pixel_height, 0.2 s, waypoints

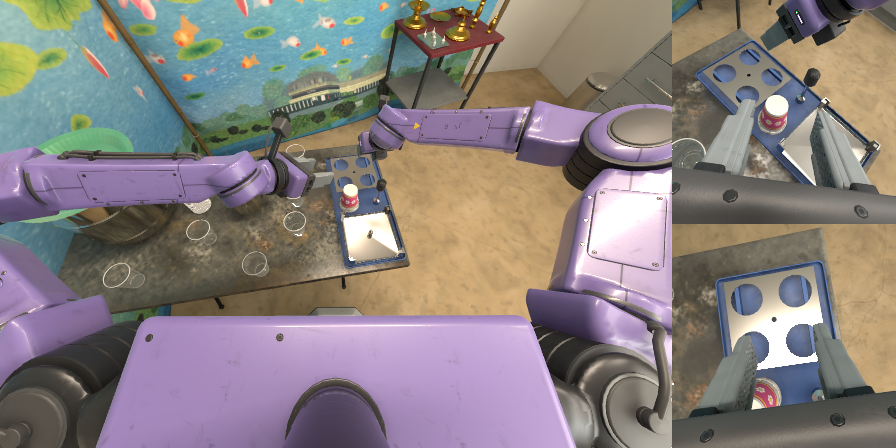R 103 515 511, -9 85 52, 99 0 17, 50. L -40 414 345, 57 59 57, 72 -3 -69, 50. Base. Head 0 63. Camera 697, 0 89 45, 100 0 0

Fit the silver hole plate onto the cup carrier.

R360152136490501499500 L332191247502523496500 B500500500
